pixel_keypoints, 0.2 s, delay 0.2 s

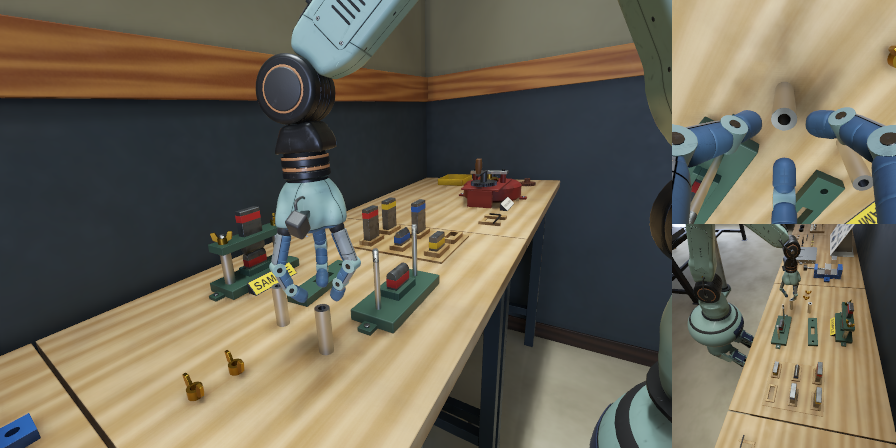R -22 86 456, 9 96 28, -82 -8 56, 36, tips 0 -26 147, 23 13 146, -22 13 147. Base. Camera 1160, -9 -96 -28

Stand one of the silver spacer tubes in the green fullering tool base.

R473472504499603506469592501t500499500i500500500m500500500 B500500500
